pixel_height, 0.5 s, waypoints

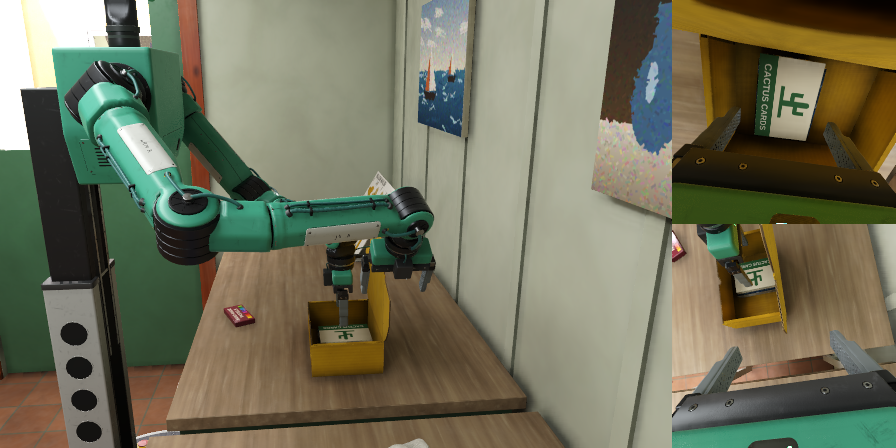R 114 412 994, -5 86 50, 100 1 10, 110. L 11 576 1224, 1 100 0, 7 0 -100, 104. Base. Camera 668, 0 27 96, 100 1 0

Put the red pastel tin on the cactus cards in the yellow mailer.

R392284256 L310295115500538501500 B500500500
